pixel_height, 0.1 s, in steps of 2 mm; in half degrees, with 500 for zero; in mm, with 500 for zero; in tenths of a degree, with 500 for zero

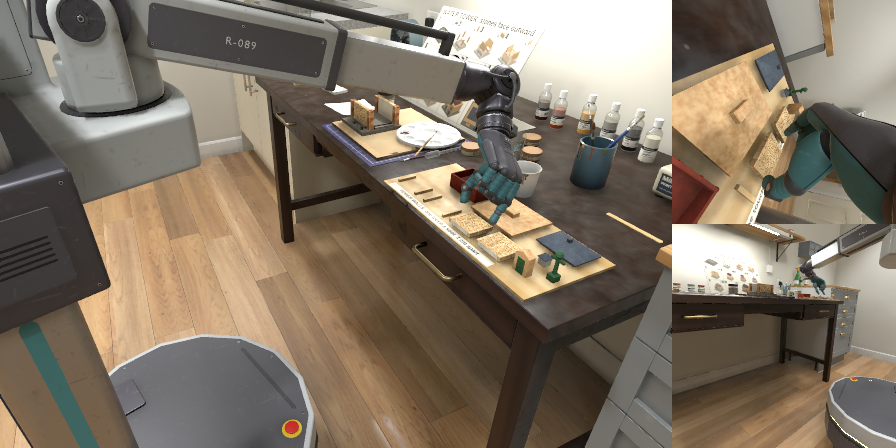R 257 458 758, -48 85 -21, 41 0 -91, 41, tips 15 6 122, 15 88 122, 7 36 86, -9 32 78, -18 32 70. Base. Camera 1267, -1 54 84, 100 2 0

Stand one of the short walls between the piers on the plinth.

R479211399500501500499t500500500i500500500m500499500r500500499l500500501 B500500500
